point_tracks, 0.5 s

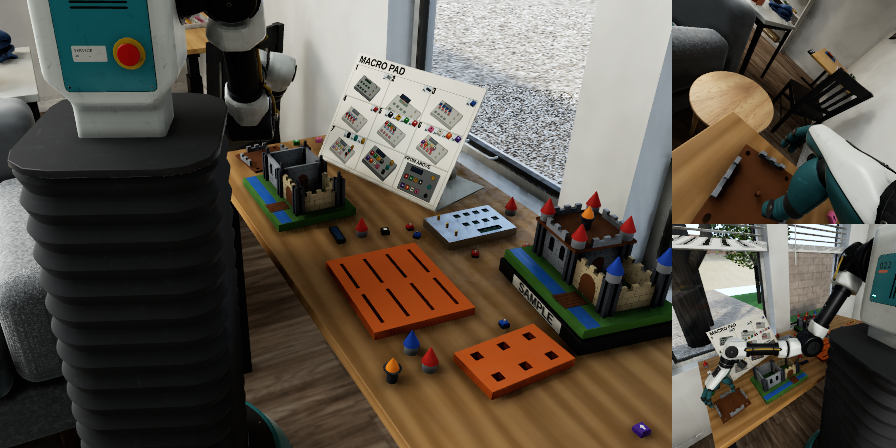R -205 -252 1746, 0 87 50, -53 -42 74, 79, tips 15 -1 124, 24 94 125, 6 93 125, -10 40 66, -21 39 60. Base. Camera 728, 0 -87 -50
0: (257.0, 87.6, 1.686)
1: (267.7, 136.4, 1.710)
2: (251.6, 124.8, 1.782)
3: (0.015, -0.001, 0.124)
4: (0.024, 0.094, 0.125)
5: (0.006, 0.093, 0.125)
6: (-0.010, 0.040, 0.066)
7: (-0.021, 0.039, 0.060)
base: (0.000, 0.000, 0.000)

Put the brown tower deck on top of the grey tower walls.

0: (257.2, 103.0, 1.712)
1: (268.0, 150.8, 1.735)
2: (252.0, 139.1, 1.808)
3: (0.015, 0.000, 0.124)
5: (0.006, 0.094, 0.125)
7: (-0.021, 0.040, 0.059)
